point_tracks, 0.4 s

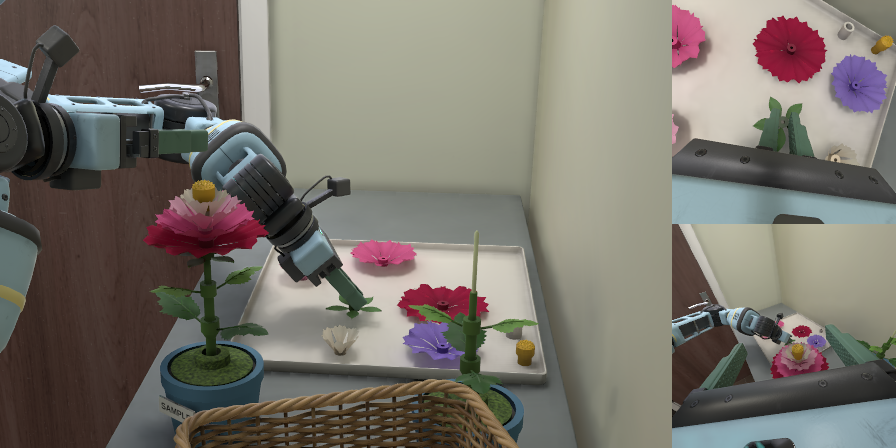R -183 -85 988, 56 -9 83, 83 10 -55, 110. L 25 100 1382, 60 69 39, 20 34 -92, 14. Camera 619, 0 -94 -35
0: (52.8, 138.5, 0.888)
1: (102.4, 133.3, 1.023)
2: (198.9, 140.1, 0.952)
10: (299.5, 235.5, 1.335)
11: (356.2, 300.6, 1.366)
12: (350.7, 290.4, 1.397)

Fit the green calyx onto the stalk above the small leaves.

0: (52.6, 138.5, 0.888)
1: (102.2, 133.4, 1.023)
2: (198.7, 140.1, 0.952)
10: (307.5, 187.4, 1.277)
11: (365.2, 259.7, 1.300)
12: (363.3, 250.8, 1.328)
